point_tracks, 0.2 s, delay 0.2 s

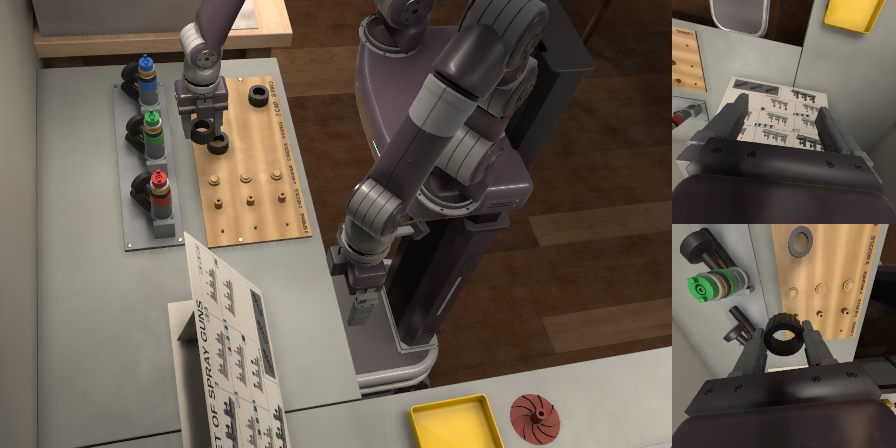R -272 -194 1433, -15 55 82, 95 -15 27, 49. L 21 102 1100, -15 55 82, 22 83 -52, 94. Base. Camera 1315, 15 -55 -82
0: (200.5, 85.8, 1.335)
1: (183.8, 129.6, 1.424)
2: (218.1, 125.7, 1.443)
10: (362.2, 247.9, 1.002)
11: (357.3, 321.1, 1.071)
12: (340.1, 257.2, 1.130)
base: (0.000, 0.000, 0.000)

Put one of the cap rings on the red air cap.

0: (169.7, 102.6, 1.266)
1: (157.1, 151.2, 1.351)
2: (187.3, 139.6, 1.378)
10: (362.1, 248.1, 1.002)
11: (357.2, 321.2, 1.071)
12: (340.1, 257.2, 1.130)
